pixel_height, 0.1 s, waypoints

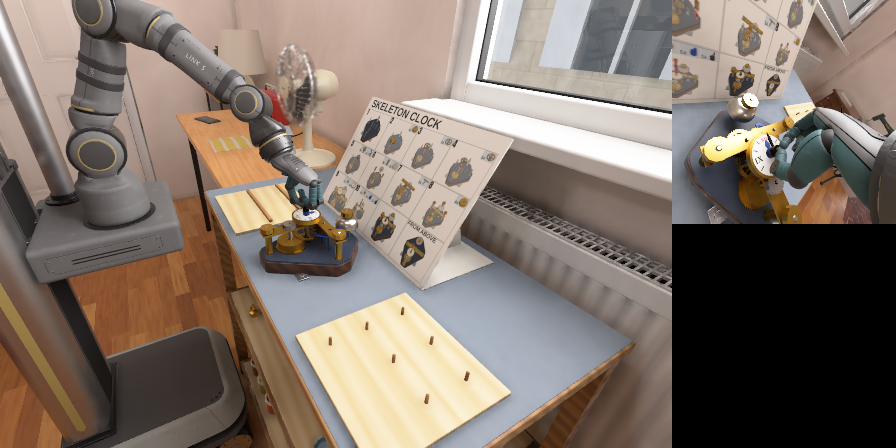R -55 319 610, 1 100 0, 82 -1 -57, 0, tips 14 30 89, 16 43 90, 6 36 59. Base. Camera 428, 0 50 87, 100 -1 0

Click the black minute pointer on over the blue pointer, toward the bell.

R304216093500500501501t501502500i500498500m500501498 B500501500
